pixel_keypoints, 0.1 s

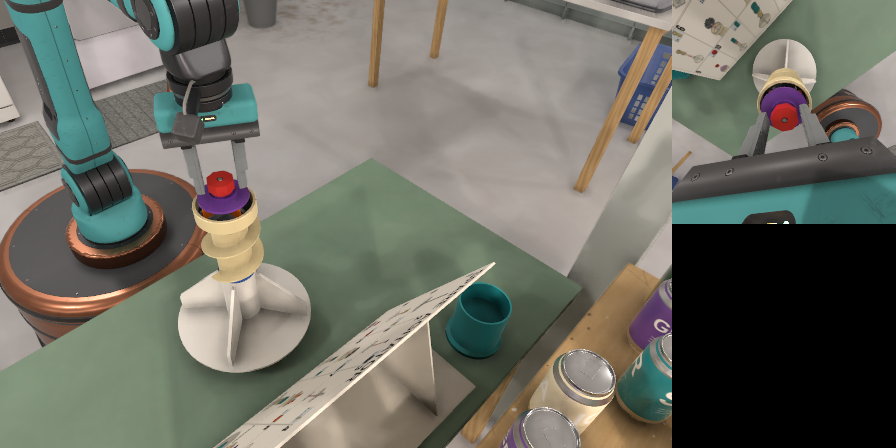R -151 -57 623, -2 72 70, -97 17 -20, 43. Base. Camera 724, 2 -72 -69

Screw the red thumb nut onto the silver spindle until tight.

R368309499404428497366437502
